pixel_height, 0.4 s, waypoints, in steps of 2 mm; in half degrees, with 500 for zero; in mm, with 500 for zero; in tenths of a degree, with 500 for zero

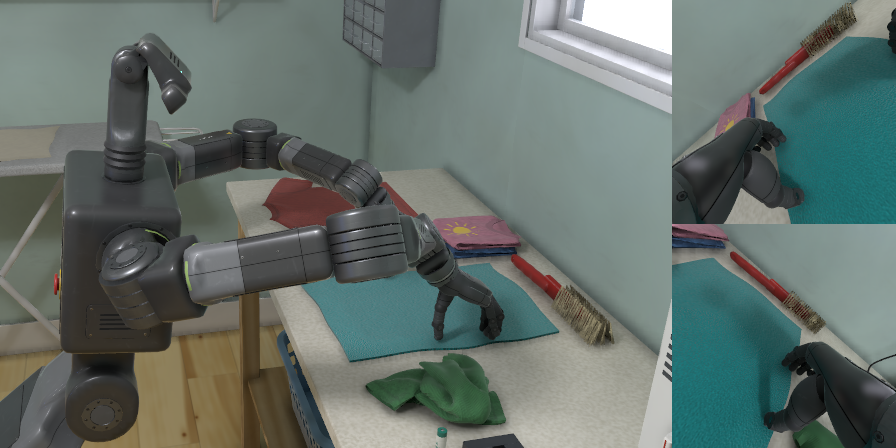R 252 753 1261, 2 100 1, 96 -2 28, 74, tips 15 2 124, 21 91 125, 4 91 125, -13 91 122, -27 91 108. L 172 754 1494, 2 100 1, -96 2 -28, 74, tips 15 -2 124, 21 -91 125, 4 -91 125, -12 -92 122, -27 -91 108. Base. Camera 1638, 1 40 92, 100 -3 0

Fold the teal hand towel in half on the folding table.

R461334437500500500501t500500500i500500500m500500500r500500500l500502500 L406273437t500500500i500500500m500500500r500500500l500500500
